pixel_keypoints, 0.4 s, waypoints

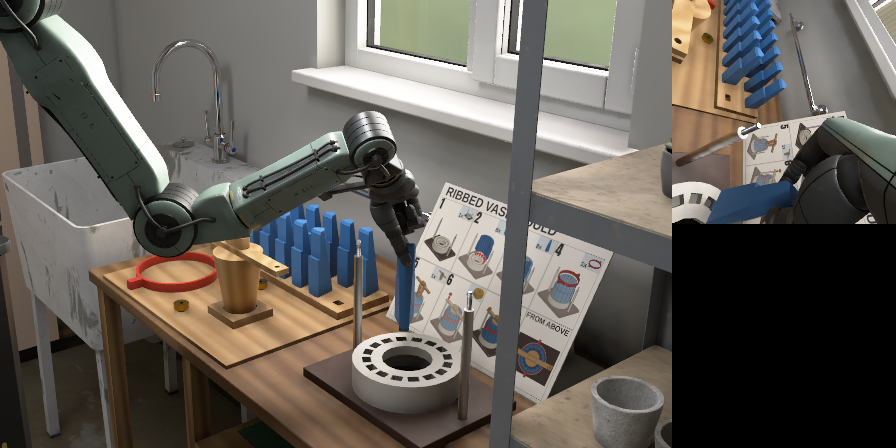R 119 51 1507, 33 91 26, 8 -30 95, 8, tips 20 38 148, 21 78 150, 8 54 76, -14 51 68. Camera 814, 0 -94 -35

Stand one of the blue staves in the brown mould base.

R558448497573552490578547483t502518494i503482494m500500500r500500500
